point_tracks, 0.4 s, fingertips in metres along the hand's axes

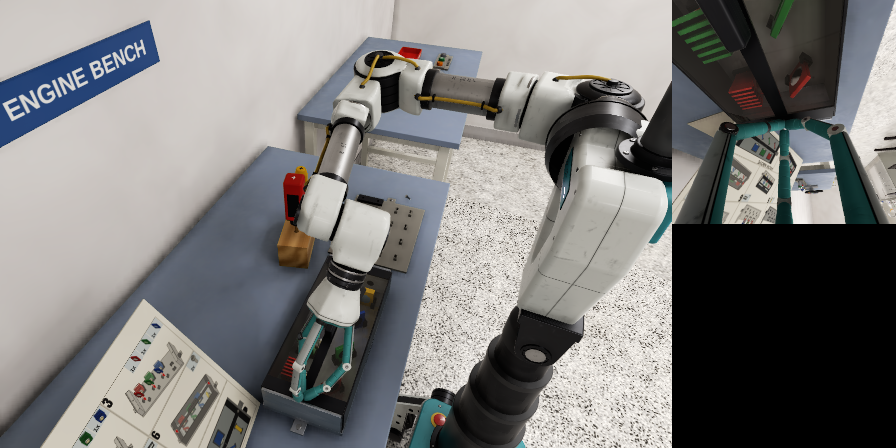R -54 278 692, -32 92 21, 48 35 -80, 1, tips 0 -4 199, 4 4 199, -9 6 200. Base. Camera 741, 2 -75 -66
0: (325.4, 327.6, 0.668)
1: (299.8, 386.7, 0.701)
2: (305.1, 395.1, 0.684)
3 thumb: (0.000, -0.004, 0.199)
4 index: (0.004, 0.004, 0.199)
5 middle: (-0.009, 0.006, 0.200)
base: (0.000, 0.000, 0.000)

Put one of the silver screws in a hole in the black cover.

0: (328.3, 324.4, 0.674)
1: (303.1, 383.1, 0.707)
2: (308.2, 391.1, 0.691)
3 thumb: (0.000, -0.001, 0.197)
4 index: (-0.002, 0.001, 0.197)
5 middle: (0.002, 0.001, 0.195)
